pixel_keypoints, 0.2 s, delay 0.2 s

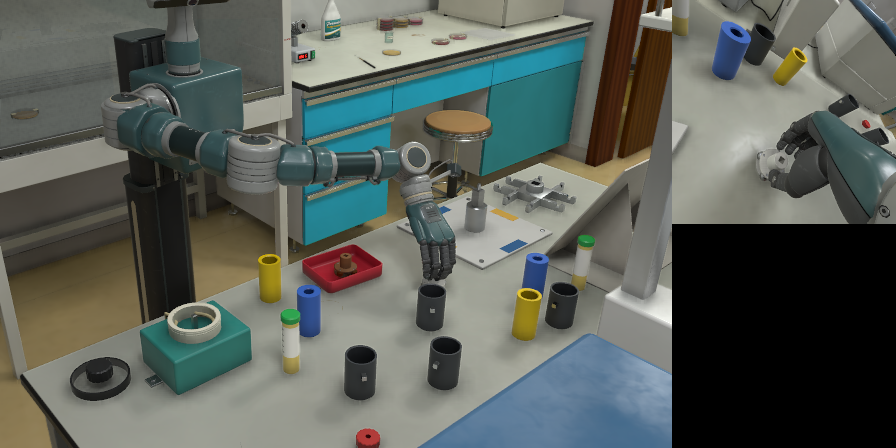R 203 90 1505, -1 89 45, 43 41 -80, 30, tips 16 23 124, 21 67 126, 4 69 125, -13 67 122, -27 76 110. Base. Camera 1656, 1 -89 -45

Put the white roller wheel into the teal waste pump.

R603489502594562498603574506t499507500i500490500m500492500r500492500l500494500 B500500500
